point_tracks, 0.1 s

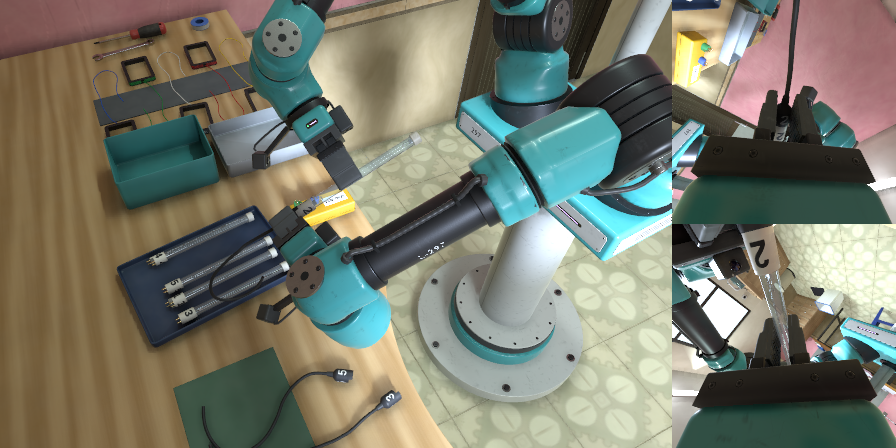R 17 -70 776, 54 84 2, 7 -7 99, 13. L -72 0 782, -49 -57 66, -42 -52 -75, 19. Camera 811, 0 -65 -76
0: (302.5, 107.2, 0.774)
1: (345.8, 175.7, 0.760)
2: (347.0, 176.1, 0.793)
10: (324.4, 274.2, 0.703)
11: (280.0, 216.4, 0.768)
12: (292.7, 229.8, 0.797)

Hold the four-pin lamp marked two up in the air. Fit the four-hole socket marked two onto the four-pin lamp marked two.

0: (303.6, 106.2, 0.773)
1: (347.3, 174.7, 0.766)
2: (348.0, 174.9, 0.786)
10: (324.4, 274.5, 0.703)
11: (282.8, 220.2, 0.775)
12: (289.3, 227.1, 0.790)
